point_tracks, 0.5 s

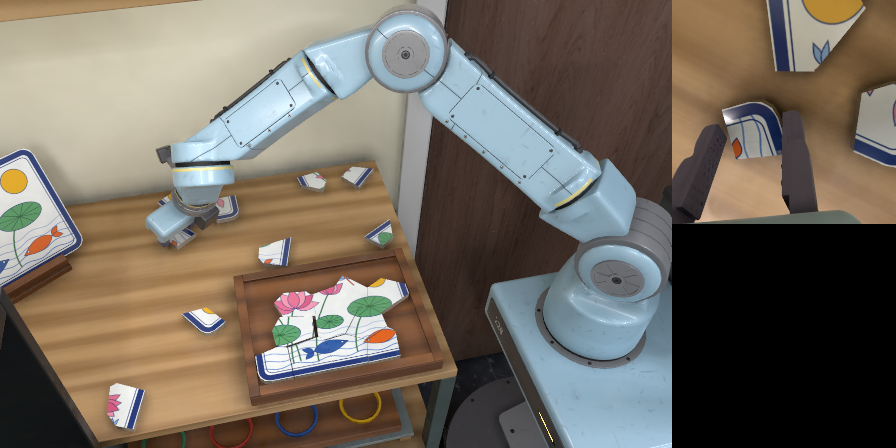R -249 -2 1074, -31 43 84, 64 -56 52, 44. Base. Camera 1648, -1 -69 -73
0: (195.4, 187.6, 0.973)
1: (171.4, 232.9, 1.057)
2: (200.6, 211.6, 1.091)
base: (0.000, 0.000, 0.000)

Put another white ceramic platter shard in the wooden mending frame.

0: (194.4, 182.2, 0.965)
1: (172.7, 226.5, 1.052)
2: (197.7, 208.6, 1.080)
